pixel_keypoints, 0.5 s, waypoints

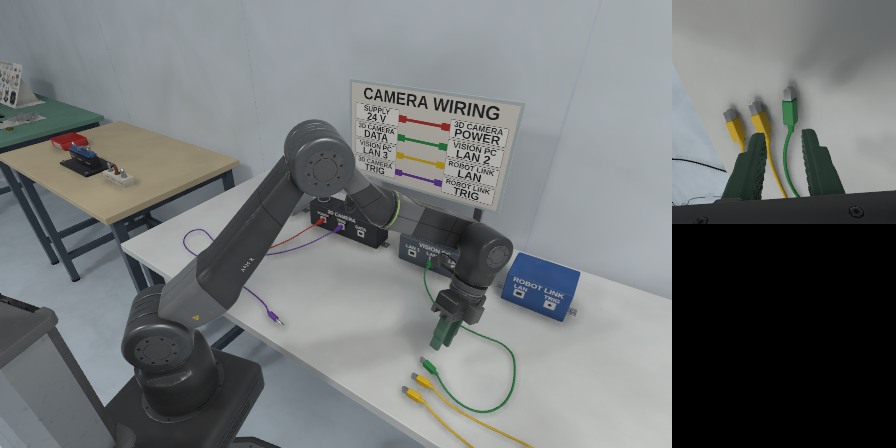R 222 247 803, -29 90 33, 76 1 65, 28. Base. Camera 727, -2 -84 -54

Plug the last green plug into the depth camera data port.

R625609500596683499609677499 B500500500
